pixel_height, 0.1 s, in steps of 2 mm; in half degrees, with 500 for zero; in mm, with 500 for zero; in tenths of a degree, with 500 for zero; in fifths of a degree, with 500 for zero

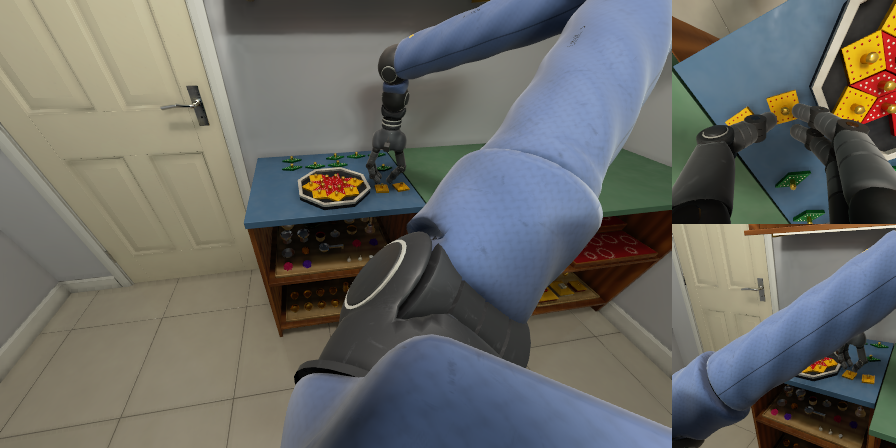R 173 439 805, -1 100 1, -94 -1 33, 18, tips 0 -21 177, 15 20 179, -15 19 178. Base. Head -64 39. Camera 1270, 0 63 77, 100 0 0

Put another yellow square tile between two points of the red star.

R383177414500500500501t500500500i500501500m500500500 B500500500
